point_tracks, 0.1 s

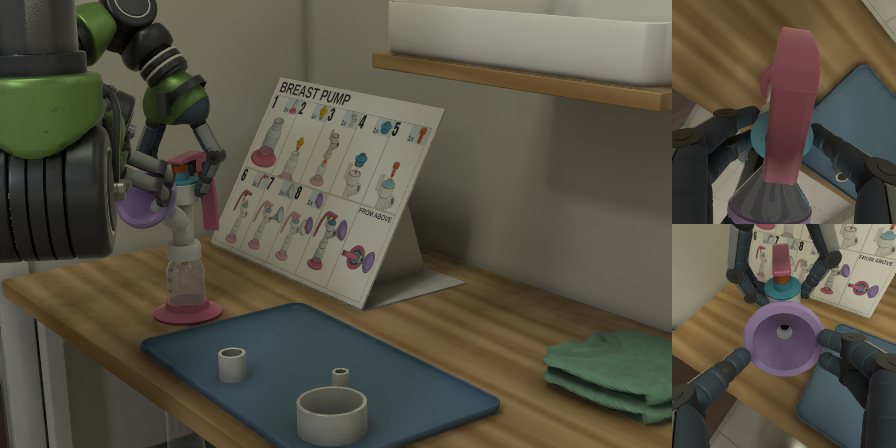R -252 -44 1400, 32 33 89, 93 6 -36, 59, tips 0 -38 145, 12 38 146, -12 38 147. L -208 -51 1502, 2 96 28, 94 7 -33, 40, tips 0 28 144, 12 -29 146, -12 -28 146. Base. Camera 1334, -2 -96 -27
0: (84.0, 150.0, 1.294)
1: (106.5, 185.9, 1.414)
2: (161.5, 189.0, 1.386)
3: (0.000, -0.038, 0.145)
4: (0.012, 0.038, 0.146)
5: (-0.012, 0.038, 0.147)
10: (174.8, 96.1, 1.469)
11: (200.2, 186.3, 1.492)
12: (160.4, 183.5, 1.512)
13: (0.000, 0.028, 0.144)
14: (0.012, -0.029, 0.146)
15: (-0.012, -0.028, 0.146)
base: (0.000, 0.000, 0.000)

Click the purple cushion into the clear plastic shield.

0: (84.1, 150.0, 1.294)
1: (109.5, 186.1, 1.413)
2: (158.5, 188.8, 1.388)
3: (0.000, -0.033, 0.145)
4: (0.012, 0.034, 0.146)
5: (-0.012, 0.034, 0.147)
10: (174.3, 97.9, 1.470)
11: (194.9, 187.7, 1.495)
12: (165.1, 185.7, 1.510)
13: (0.000, -0.003, 0.131)
14: (0.012, -0.001, 0.136)
15: (-0.012, -0.002, 0.137)
